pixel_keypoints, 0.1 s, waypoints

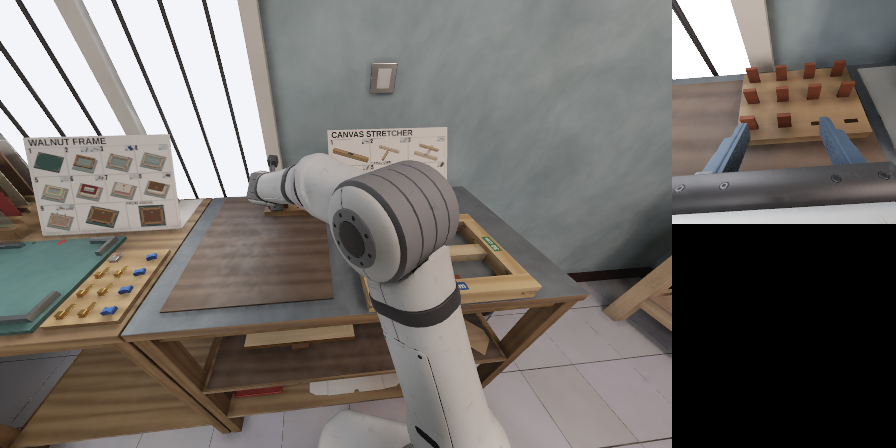R -177 -83 735, -6 -2 100, 100 -7 6, 75. Base. Camera 461, 0 -80 -60

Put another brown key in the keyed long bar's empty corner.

R439457521432463518461462517 B499500500
